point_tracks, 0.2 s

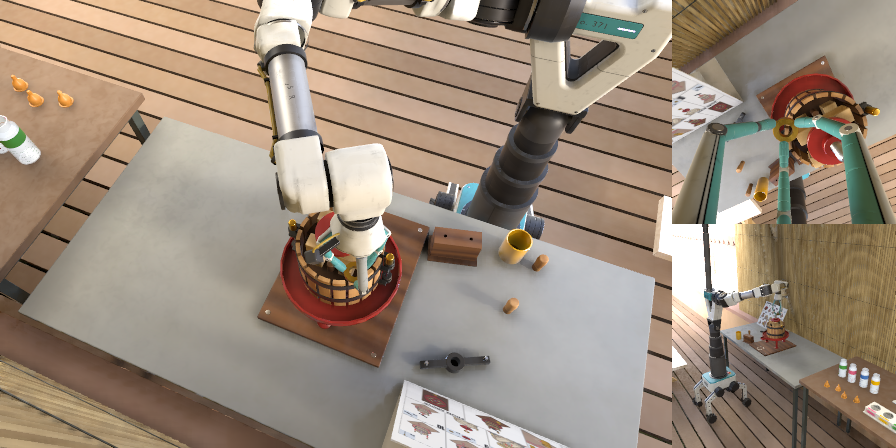R 35 85 852, 2 49 87, -14 -86 48, 33, tips 0 -21 199, 21 13 199, -20 12 199. Base. Camera 1091, -2 -48 -88
0: (356.2, 240.1, 0.747)
1: (357.3, 285.0, 0.839)
2: (352.4, 257.5, 0.865)
3: (0.000, -0.021, 0.199)
4: (0.021, 0.013, 0.199)
5: (-0.020, 0.012, 0.199)
base: (0.000, 0.000, 0.000)

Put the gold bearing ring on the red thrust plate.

0: (344.7, 194.5, 0.734)
1: (346.5, 240.7, 0.830)
2: (343.3, 221.4, 0.848)
3: (0.000, -0.013, 0.197)
4: (0.011, 0.006, 0.196)
5: (-0.012, 0.007, 0.197)
